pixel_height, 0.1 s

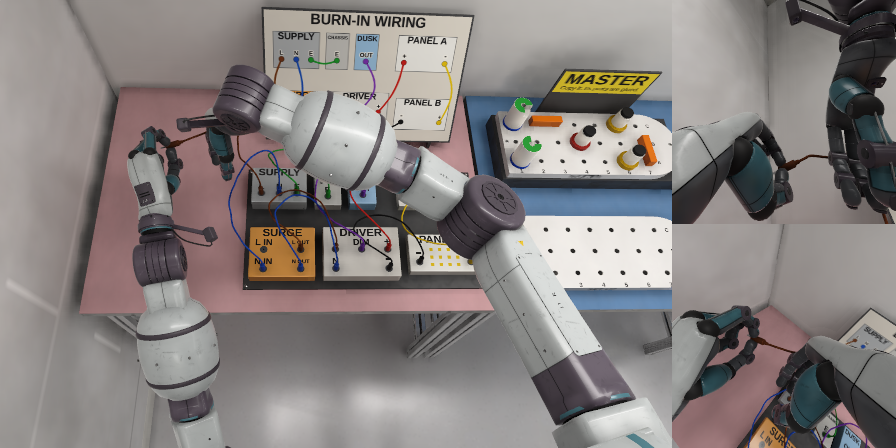R -162 907 540, -4 94 -34, -30 31 90, 28, tips 21 34 153, 34 82 155, 9 82 155. L -277 897 575, 6 41 91, 43 81 -39, 0, tips 24 -45 133, 27 -70 135, 9 -56 78. Base. Camera 1201, 7 91 41, 100 -7 0

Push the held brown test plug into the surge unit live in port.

R218158315486522509499t500500500i500500500m500500500 L167143305500500500500t501490496i502511493m500500501 B500500500
